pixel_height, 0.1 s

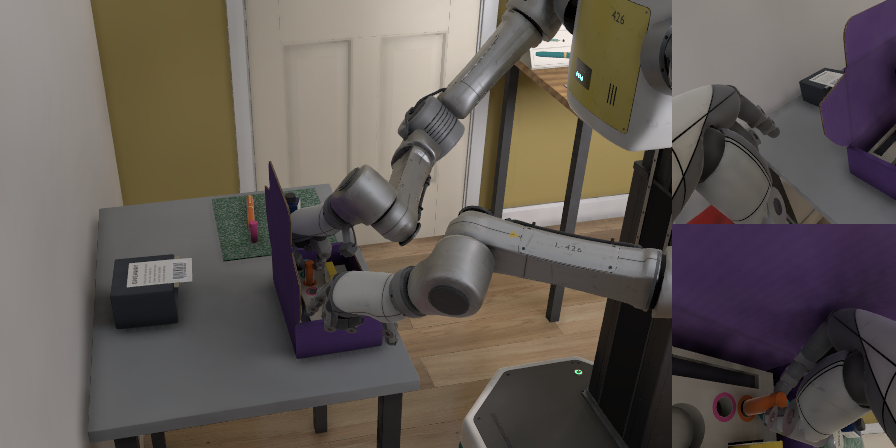R -53 823 1229, 5 94 34, -95 -5 29, 5, tips 16 35 134, 17 64 136, 7 48 71, -11 46 63. L 20 714 914, -12 91 41, 96 21 -19, 74, tips 9 10 133, 16 -112 134, 7 -47 80, -11 -43 72. Base. Camera 898, 0 52 86, 100 0 0

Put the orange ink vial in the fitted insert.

R308265067500500500495t501506498i501494498m500500499r500500500 L351320185500500500499t500500500i500500501m500500500r500501501 B500500500
